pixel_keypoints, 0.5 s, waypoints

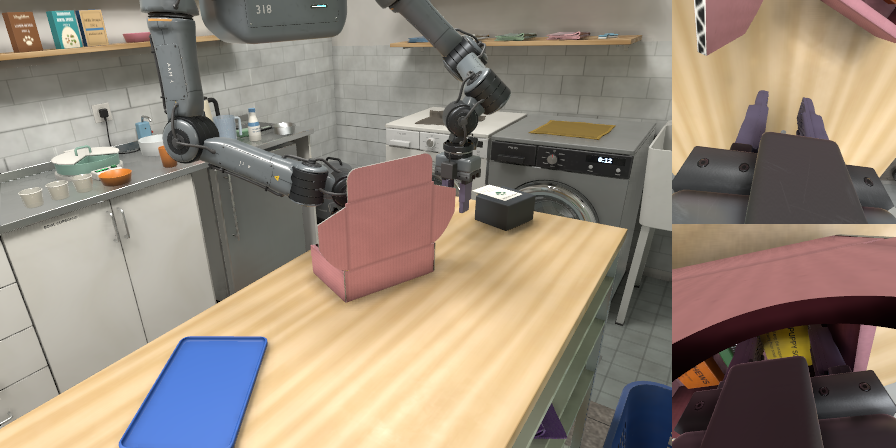R 31 113 1085, 6 91 40, -87 24 -42, 50. L 289 -47 1146, 6 91 40, -69 -25 68, 35. Base. Camera 559, -6 -91 -40

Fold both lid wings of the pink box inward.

R510494496528558499496574493 L620398500 B500500500
